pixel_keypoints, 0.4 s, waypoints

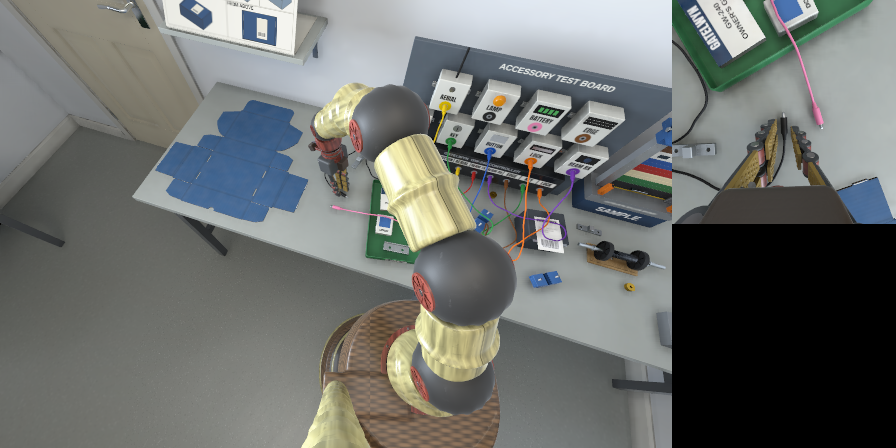R 14 -126 1025, 15 52 84, -58 73 -35, 22. Base. Camera 907, 0 -43 -90

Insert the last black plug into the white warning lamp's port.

R498415511506443510500455510
